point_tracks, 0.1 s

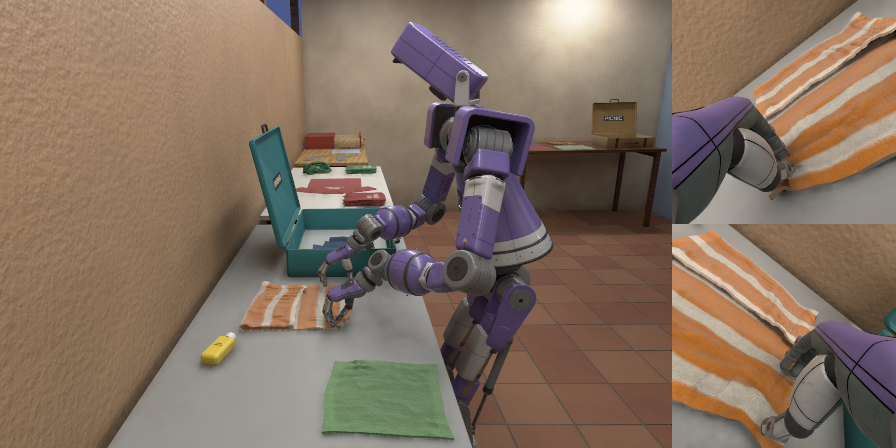R 1 199 1640, -3 96 28, -100 -4 1, 61, tips 15 9 124, 21 85 125, 4 84 125, -13 85 122. L 2 281 1422, -15 95 28, 99 15 2, 0, tips 16 -45 122, 17 -59 125, 4 -56 124, -13 -52 121. Base. Camera 683, -2 -96 -28
0: (336.4, 248.4, 1.607)
1: (347.2, 282.3, 1.640)
2: (323.4, 281.4, 1.641)
3: (0.015, 0.009, 0.124)
4: (0.021, 0.085, 0.125)
5: (0.004, 0.084, 0.125)
6: (-0.013, 0.085, 0.122)
10: (342.1, 281.1, 1.389)
11: (339.2, 319.1, 1.422)
12: (332.4, 318.1, 1.422)
13: (0.016, -0.045, 0.122)
14: (0.017, -0.059, 0.125)
15: (0.004, -0.056, 0.124)
16: (-0.013, -0.052, 0.121)
base: (0.000, 0.000, 0.000)

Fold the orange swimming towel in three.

0: (337.0, 251.6, 1.609)
1: (347.8, 285.4, 1.642)
2: (323.9, 284.5, 1.643)
5: (0.004, 0.085, 0.125)
10: (342.0, 281.5, 1.389)
11: (339.2, 319.4, 1.422)
12: (332.4, 318.4, 1.422)
13: (0.020, -0.071, 0.108)
14: (0.019, -0.037, 0.116)
15: (0.005, -0.048, 0.121)
